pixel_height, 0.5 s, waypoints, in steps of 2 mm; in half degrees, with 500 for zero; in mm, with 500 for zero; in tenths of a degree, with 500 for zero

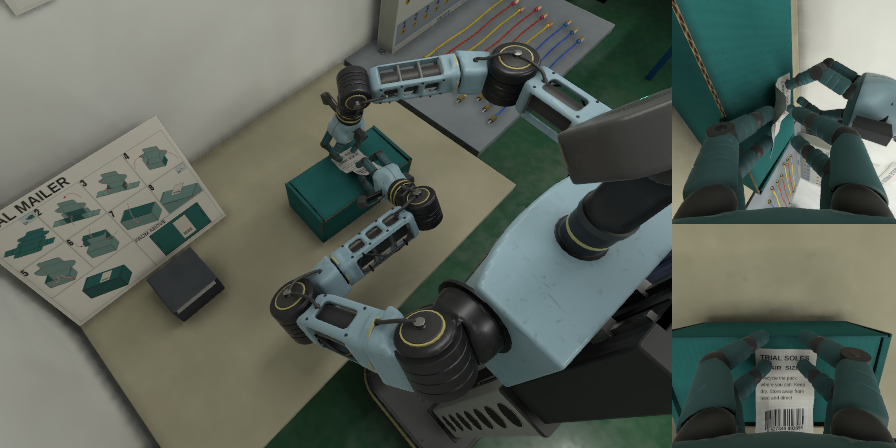R 9 794 647, -10 99 11, 77 1 63, 30, tips 19 -23 131, 19 23 131, -19 23 131, -19 -22 131. L 69 774 570, -43 46 78, -22 -89 40, 16, tips 19 16 131, 19 -17 132, -19 -20 131, -19 16 131. Base. Camera 1722, -1 88 48, 100 1 0

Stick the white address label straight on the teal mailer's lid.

R341149461501500500501t500500500i500500499m500500500r500494502 L373172475500500500499t500500500i500500500m500504500r500501500 B500499500
